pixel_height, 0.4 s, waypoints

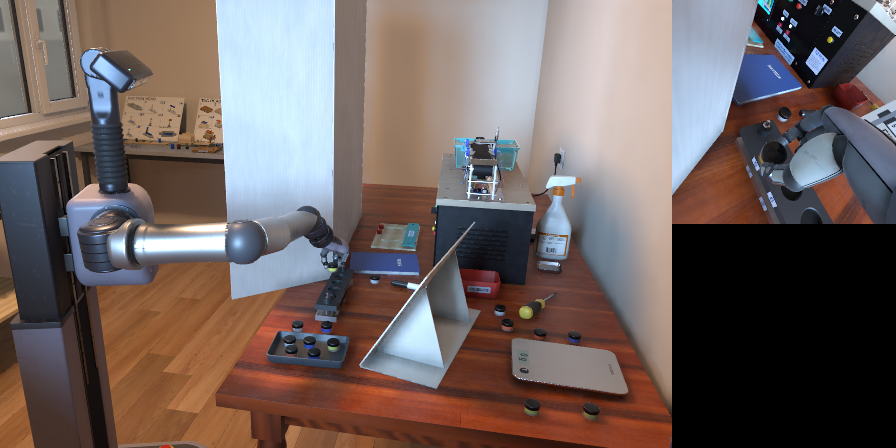R -2 596 1439, -12 94 32, 94 0 35, 14, tips 13 21 104, 12 57 105, 6 37 55, -8 35 49. Base. Camera 676, 0 32 95, 100 -1 0

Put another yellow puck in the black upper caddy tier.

R339267070500516500486t500508499i501493498m500500500r500500500 B500500500
